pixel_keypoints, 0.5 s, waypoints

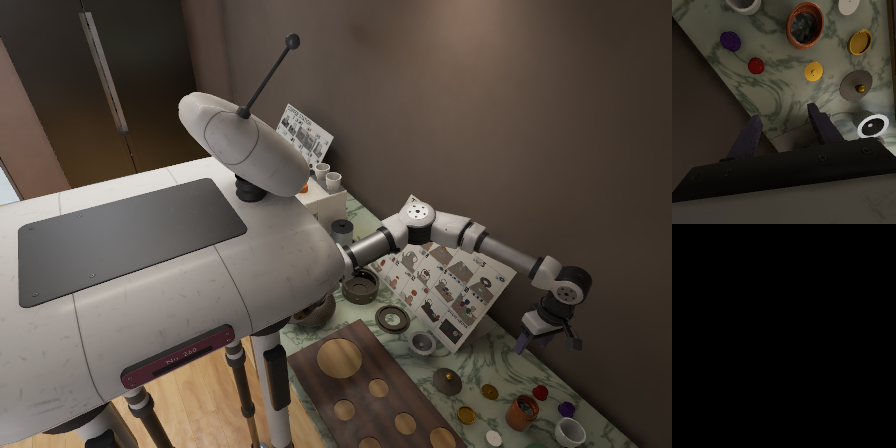R 488 303 946, -6 78 63, -95 15 -27, 64. Base. Camera 964, 4 -78 -62

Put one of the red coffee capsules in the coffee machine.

R733689517725722515699735516 B500500500
